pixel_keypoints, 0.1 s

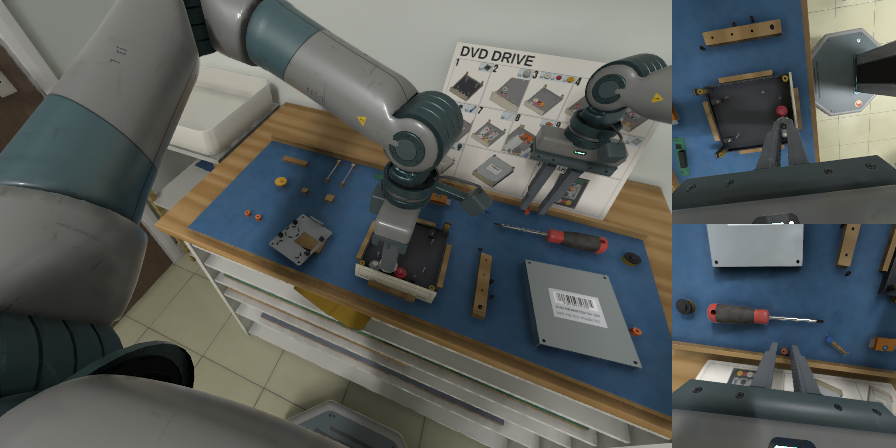R 426 -41 634, 0 64 76, -92 -30 26, 24. L 95 64 525, 0 64 77, -40 71 -59, 11. Camera 510, 0 -64 -77

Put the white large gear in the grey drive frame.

L561487508549560513552546501
